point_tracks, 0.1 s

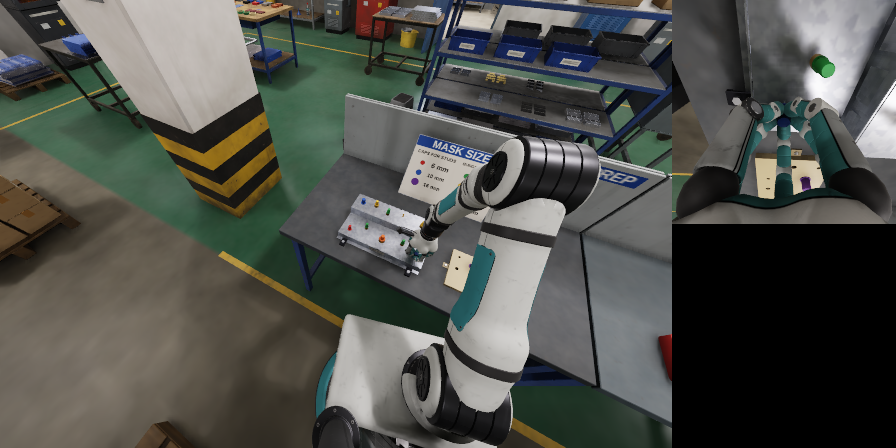R 327 123 918, -1 58 82, 98 -17 13, 11, tips 0 -13 147, 12 -4 146, 8 11 147, -9 12 146, -14 -5 146. Base. Camera 866, 0 -59 -81
0: (424.6, 237.6, 0.820)
1: (411.3, 253.7, 0.916)
2: (418.3, 252.2, 0.920)
3: (0.000, -0.013, 0.147)
4: (0.012, -0.004, 0.146)
5: (0.008, 0.011, 0.147)
6: (-0.009, 0.012, 0.146)
7: (-0.014, -0.005, 0.146)
base: (0.000, 0.000, 0.000)

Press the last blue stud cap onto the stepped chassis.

0: (424.9, 237.3, 0.818)
1: (412.8, 253.1, 0.915)
2: (417.3, 252.2, 0.917)
3: (0.000, -0.014, 0.147)
4: (0.013, -0.004, 0.146)
5: (0.008, 0.011, 0.146)
6: (-0.009, 0.013, 0.146)
7: (-0.014, -0.005, 0.145)
